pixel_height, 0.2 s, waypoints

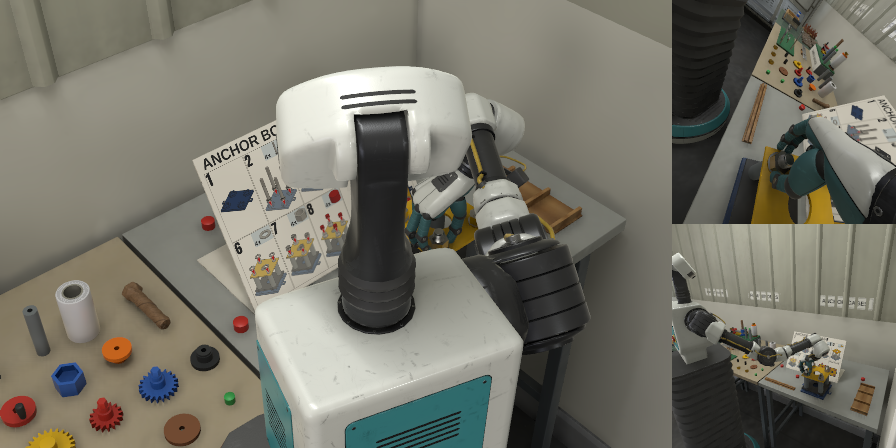R 151 1092 1199, 0 100 0, -92 0 -40, 32, tips 15 23 124, 24 70 125, 6 71 125, -10 40 66, -21 39 59. Base. Camera 1237, -1 66 75, 100 2 0

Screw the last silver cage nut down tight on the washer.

R436240143500526500492t500501500i500495500m500494500r500501500l500500500 B500500500
